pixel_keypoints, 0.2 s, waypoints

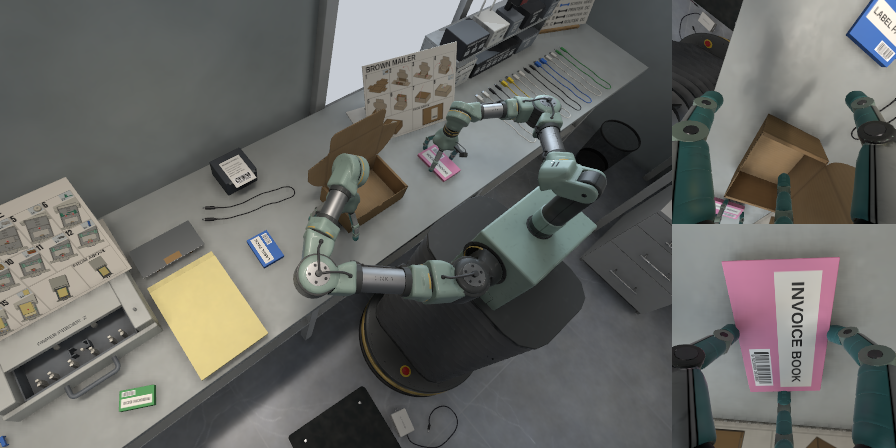R 390 -259 1536, -12 47 87, -99 3 -16, 104, tips 0 -62 147, 51 30 148, -51 30 148. L 8 -21 1188, -12 47 87, -98 7 -17, 142, tips 0 82 147, 70 -41 147, -70 -41 147. Base. Camera 1190, 12 -47 -87

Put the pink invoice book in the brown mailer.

R614353442614385448587389444t500516500i480486498m519491499 L507457500475491500527486500i500500500m500500500 B500500500
